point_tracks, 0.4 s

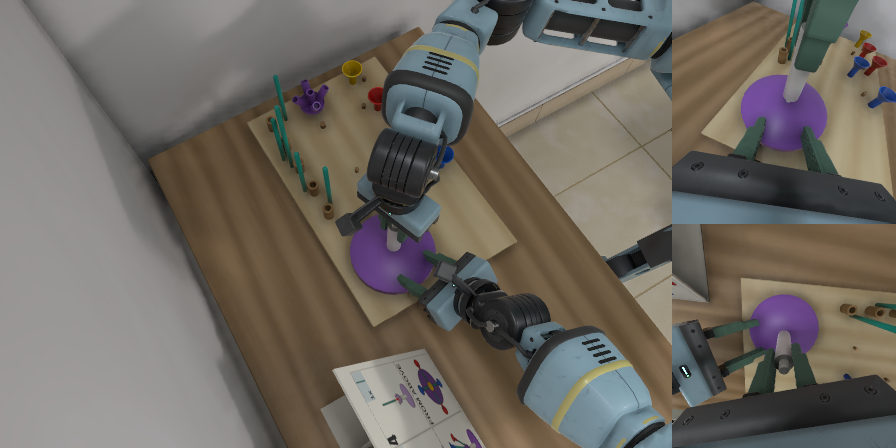R 91 7 909, 5 39 92, -75 -59 29, 22. L 134 74 964, -51 -27 82, 72 -65 23, 50. Base. Camera 973, -6 -39 -92
0: (397.8, 193.3, 0.799)
1: (404.8, 235.5, 0.903)
2: (383.5, 219.1, 0.915)
10: (468.0, 295.8, 0.866)
11: (431.8, 254.4, 0.972)
12: (402.2, 283.0, 0.956)
base: (0.000, 0.000, 0.000)

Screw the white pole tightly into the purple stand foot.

0: (395.5, 197.6, 0.810)
1: (401.9, 238.0, 0.915)
2: (382.8, 223.3, 0.926)
10: (465.4, 297.0, 0.879)
11: (430.7, 257.3, 0.987)
12: (401.6, 285.7, 0.971)
